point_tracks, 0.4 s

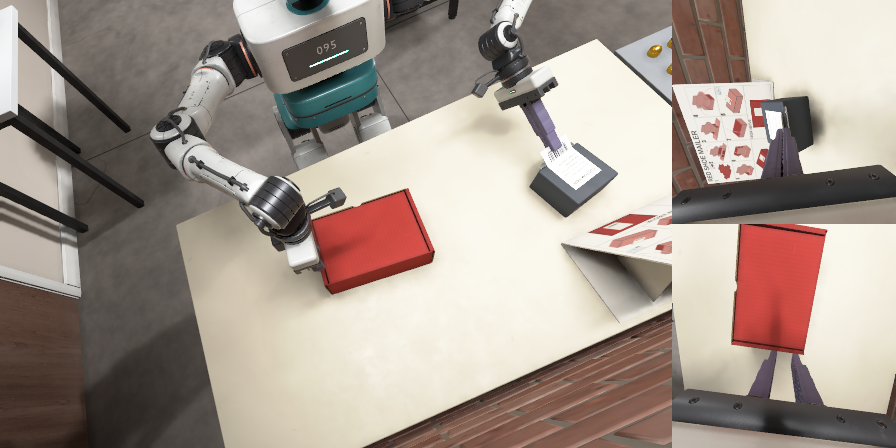R -42 71 759, 17 39 90, 27 87 -42, 27. L 488 -178 823, 56 81 18, -18 -9 98, 0. Base. Camera 1673, -17 -39 -91
0: (299.9, 236.2, 0.650)
1: (311.9, 246.9, 0.769)
2: (317.4, 267.4, 0.749)
10: (527.0, 97.2, 0.801)
11: (548.5, 144.2, 0.833)
12: (555.4, 143.1, 0.813)
base: (0.000, 0.000, 0.000)

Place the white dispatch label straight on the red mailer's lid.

0: (299.8, 236.0, 0.650)
1: (311.8, 246.7, 0.769)
2: (317.3, 267.2, 0.749)
10: (531.8, 80.1, 0.759)
11: (554.1, 130.3, 0.791)
12: (561.4, 128.8, 0.771)
